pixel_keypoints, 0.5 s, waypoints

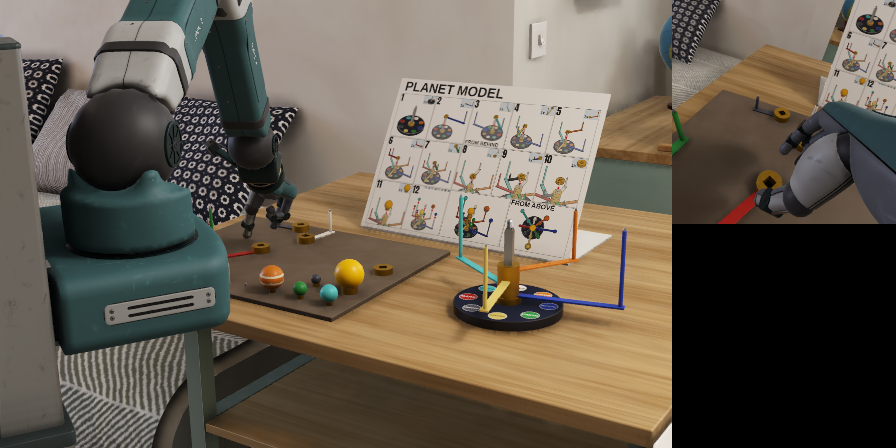R -128 4 1741, -32 78 55, 67 -22 71, 30, tips 15 15 124, 15 78 126, 7 43 74. Base. Camera 1372, -3 -96 -29

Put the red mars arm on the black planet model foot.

R445430503415516504434508502t500503499i500496499m500501499 B500500500
